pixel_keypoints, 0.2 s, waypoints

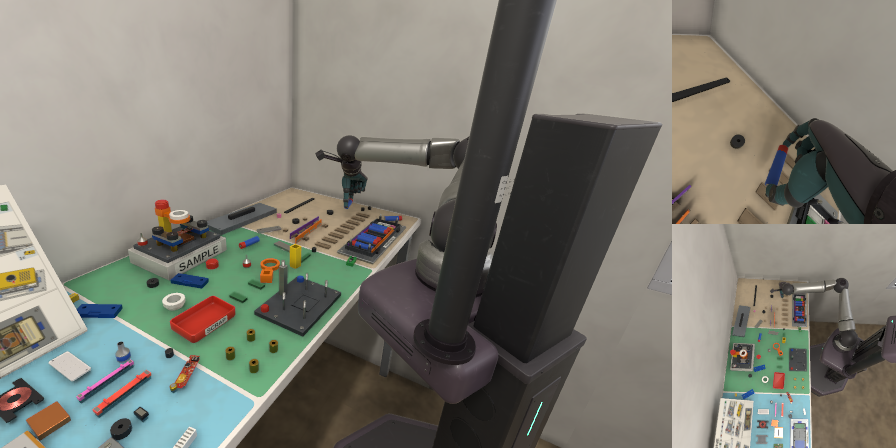R 46 -85 1220, -6 91 41, 29 -38 88, 41, tips 15 8 124, 15 83 125, 6 44 63, -10 42 56, -22 41 51. Base. Camera 487, 6 -91 -41

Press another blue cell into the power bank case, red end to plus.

R516418473514471478514465470t501513499i501488499m500500500r500501499l500500500 B500500500
